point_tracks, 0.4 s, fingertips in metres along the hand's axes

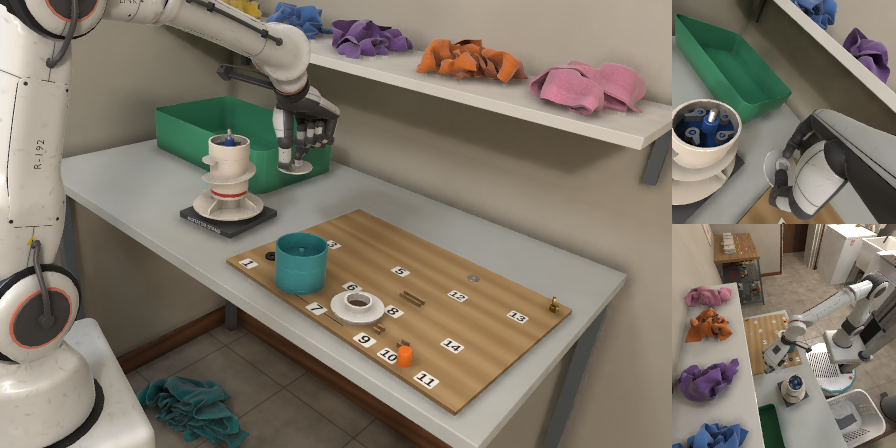R -84 -122 1190, -6 88 48, 33 -44 84, 12, tips 25 43 155, 25 88 157, 9 64 89, -14 61 80, -31 59 72. Base. Camera 572, 8 -89 -44
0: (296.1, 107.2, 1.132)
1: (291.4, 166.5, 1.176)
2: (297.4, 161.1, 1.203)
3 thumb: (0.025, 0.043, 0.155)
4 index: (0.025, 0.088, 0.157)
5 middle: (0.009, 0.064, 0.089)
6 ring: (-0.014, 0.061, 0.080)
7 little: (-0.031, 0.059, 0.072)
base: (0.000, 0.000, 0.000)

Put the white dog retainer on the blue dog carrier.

0: (262.2, 68.8, 1.108)
1: (259.5, 130.0, 1.157)
2: (263.9, 127.1, 1.174)
3 thumb: (0.025, 0.048, 0.152)
4 index: (0.026, 0.083, 0.155)
5 middle: (0.009, 0.063, 0.090)
6 ring: (-0.014, 0.061, 0.079)
7 little: (-0.030, 0.059, 0.073)
